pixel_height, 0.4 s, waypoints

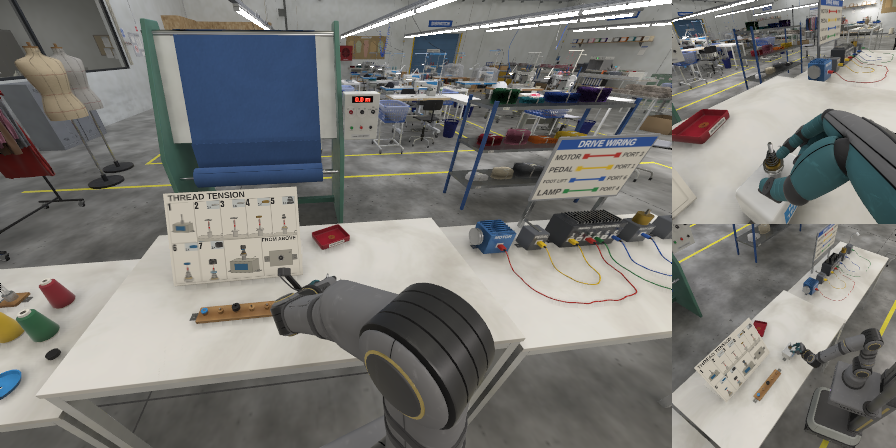R -44 522 474, -28 64 71, 93 0 37, 15, tips 13 20 105, 13 59 105, 5 36 62. Base. Camera 636, 0 57 82, 100 0 0

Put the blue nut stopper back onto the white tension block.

R255297084500499500500t500500500i500500500m500500499 B500500500
